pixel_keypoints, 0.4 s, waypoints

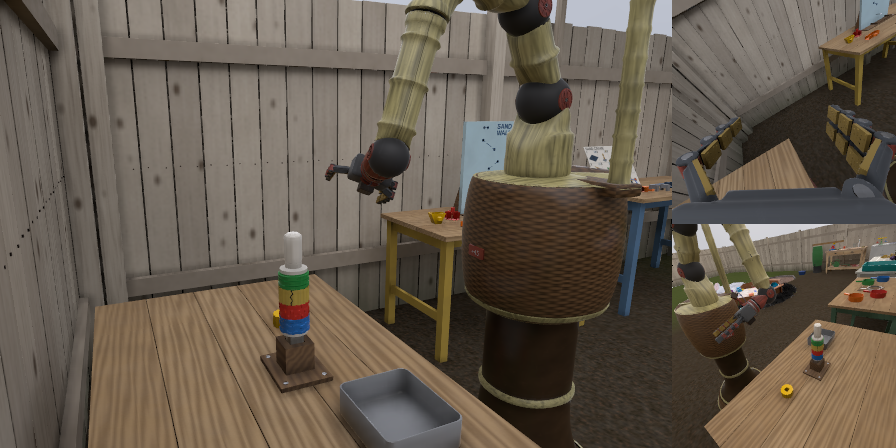R 47 -95 1219, -21 13 97, 93 32 15, 128. Camera 474, 0 -97 -22

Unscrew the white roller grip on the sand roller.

R511420447496424469527459438
